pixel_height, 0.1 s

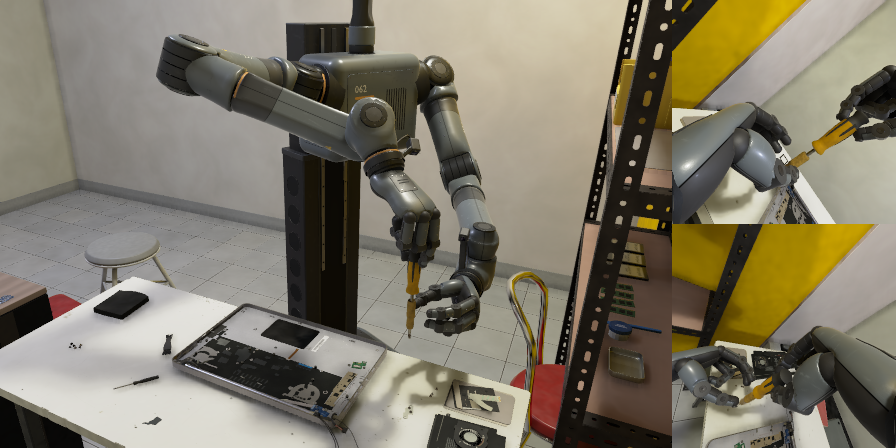R 124 354 729, 1 100 -7, 50 -6 -86, 7, tips 17 29 123, 25 60 125, 6 45 63, -14 43 56. L 152 459 741, -90 0 -43, -43 1 90, 30, tips 17 -24 124, 26 -71 124, 6 -70 125, -13 -40 67. Camera 582, 0 38 92, 100 -1 0

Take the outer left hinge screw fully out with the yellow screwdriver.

R413255228500500500493t504518494i499483493m500500501r500500500 L419310122501501500491t501492498i500503500m500504499r500500499
